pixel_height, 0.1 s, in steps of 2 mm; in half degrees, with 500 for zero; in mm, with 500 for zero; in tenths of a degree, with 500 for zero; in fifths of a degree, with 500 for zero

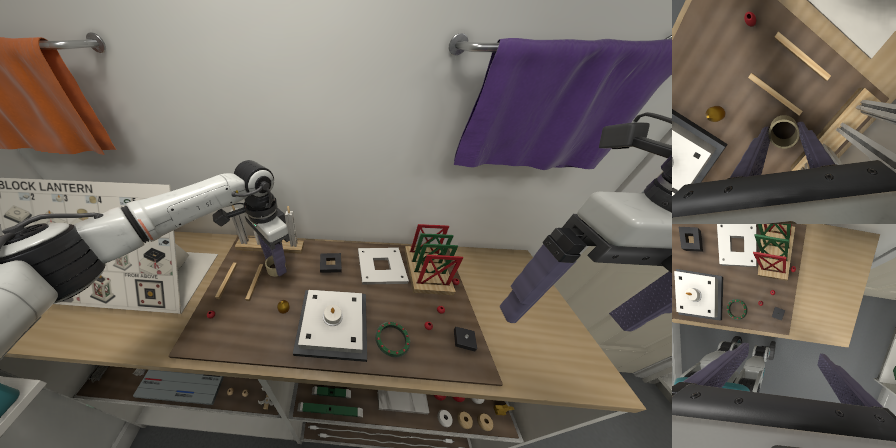R 294 279 156, 0 100 0, 100 0 -8, 128. L -164 494 421, 0 100 0, -65 0 76, 51. Base. Head 4 40. Camera 1377, 0 64 77, 100 0 0

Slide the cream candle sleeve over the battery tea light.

L275258453500500500496 B500500500 E500500
